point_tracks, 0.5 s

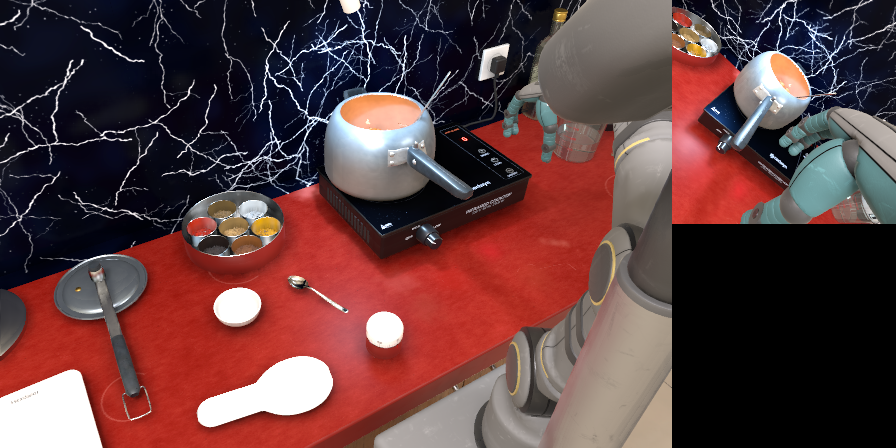R 278 -120 831, 1 78 63, -42 -57 71, 67, tips 13 -1 105, 18 78 106, 3 79 105. Camera 810, 0 -76 -65
0: (544.6, 61.2, 0.756)
1: (547.2, 154.9, 0.800)
2: (507.7, 127.0, 0.862)
3: (0.013, -0.001, 0.105)
4: (0.018, 0.078, 0.106)
5: (0.003, 0.079, 0.105)

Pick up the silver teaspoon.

0: (454.3, 112.5, 0.832)
1: (450.3, 192.9, 0.875)
2: (443.4, 179.1, 0.915)
3: (0.013, 0.020, 0.105)
4: (0.018, 0.056, 0.106)
5: (0.003, 0.057, 0.105)
